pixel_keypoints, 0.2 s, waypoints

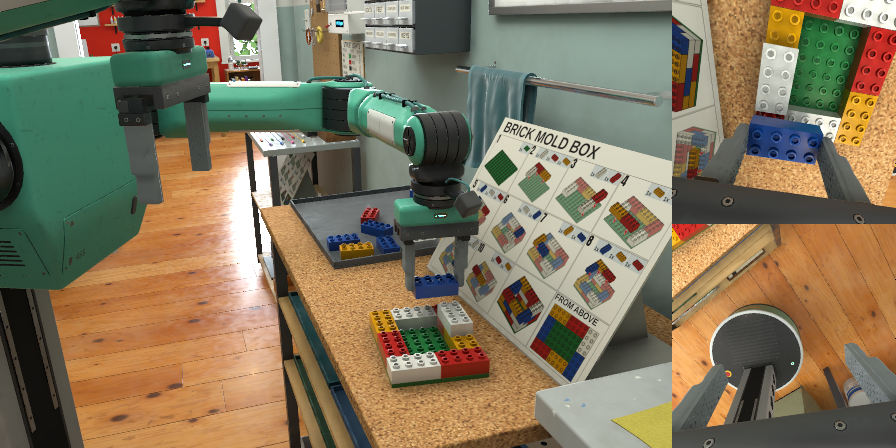R -160 -51 601, 5 94 34, -18 34 -92, 110. L 144 81 872, 4 94 34, -99 8 -10, 62. Base. Camera 451, -5 -94 -33

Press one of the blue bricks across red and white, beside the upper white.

R325240500367401500312451500 L598464501572584501621578500 B500500500
